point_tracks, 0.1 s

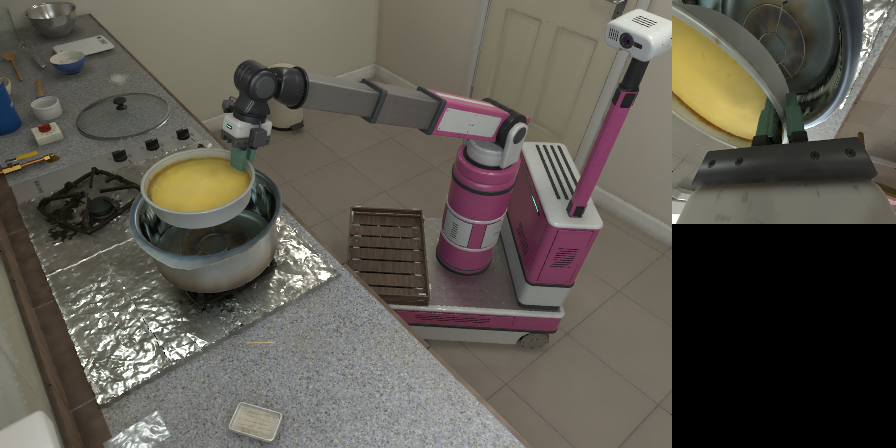R -211 -136 1105, -25 86 45, 67 -18 72, 10. Camera 912, 0 -74 -68
0: (249.6, 109.8, 1.051)
1: (234.8, 162.3, 1.094)
2: (245.5, 161.0, 1.115)

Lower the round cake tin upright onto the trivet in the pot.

0: (247.9, 107.6, 1.056)
1: (234.1, 159.7, 1.101)
2: (241.3, 159.0, 1.116)
